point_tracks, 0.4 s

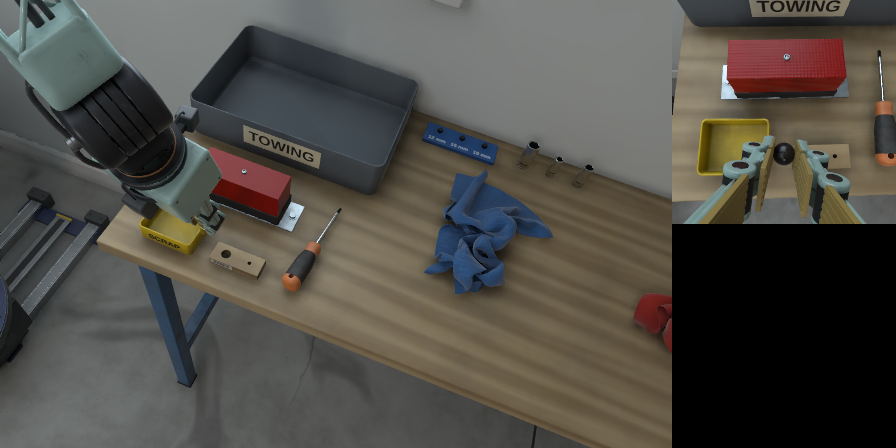R -212 -11 860, 3 30 96, 86 48 -17, 23. Camera 825, 12 -57 -81
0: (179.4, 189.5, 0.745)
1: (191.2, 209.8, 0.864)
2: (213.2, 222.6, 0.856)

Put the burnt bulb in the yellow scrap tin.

0: (158.4, 153.7, 0.774)
1: (161.2, 195.3, 0.879)
2: (181.7, 203.4, 0.875)
